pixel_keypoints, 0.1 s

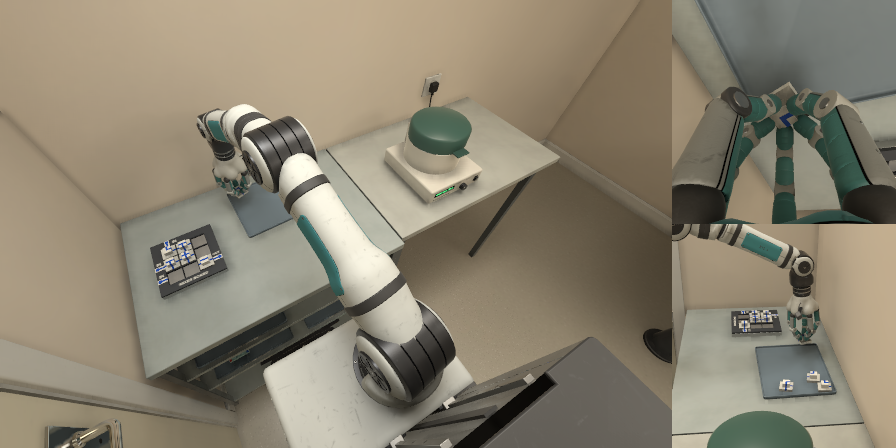R -328 -122 986, -3 55 84, -64 63 -44, 19, tips 0 -18 147, 16 -5 147, 9 15 146, -9 14 146, -16 -5 146. Base. Camera 790, 0 -60 -80

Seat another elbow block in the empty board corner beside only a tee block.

R380410455394447456388454463t500515492i480506487m490483489r510482488l521505487 B500500500
